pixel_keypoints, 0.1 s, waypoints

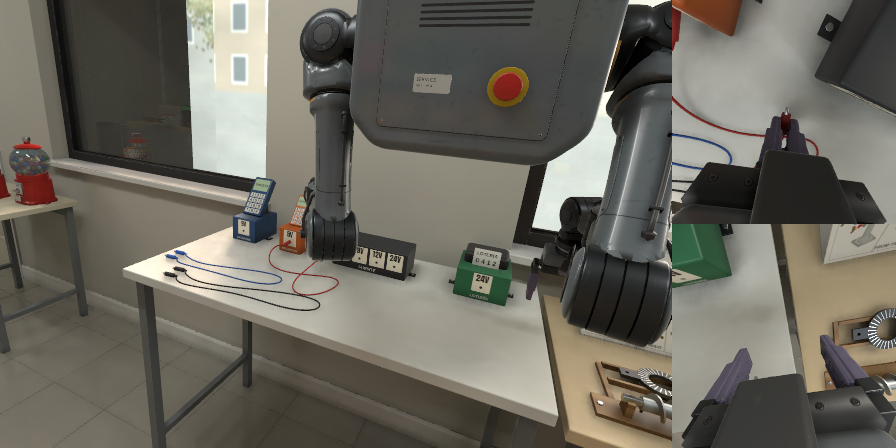R 487 165 819, 1 88 48, 91 19 -37, 94. L -53 96 1120, -6 92 39, 98 13 -16, 11. Base. Camera 1284, 7 -95 -30

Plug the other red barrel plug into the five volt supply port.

R733542500 L493492503495547502489546503 B500500500
